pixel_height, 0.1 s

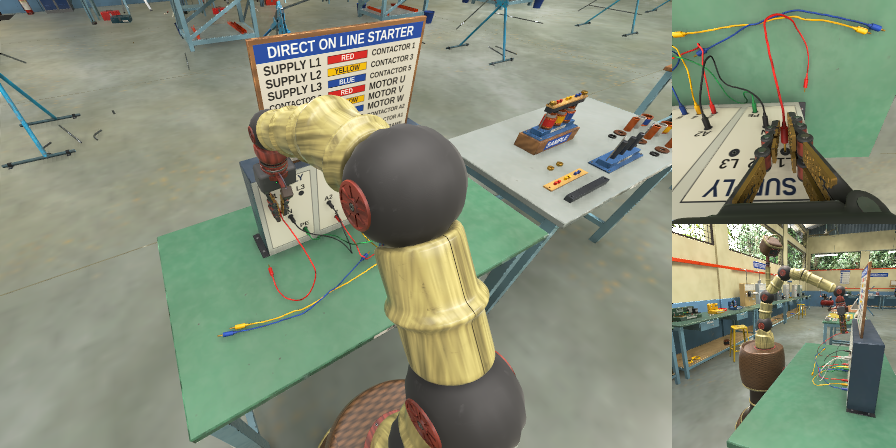R -159 565 593, -8 98 16, -87 1 -49, 12. Base. Head -25 46. Camera 803, 0 72 69, 100 0 0

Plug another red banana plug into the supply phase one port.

R278209238500500500494 B500500500
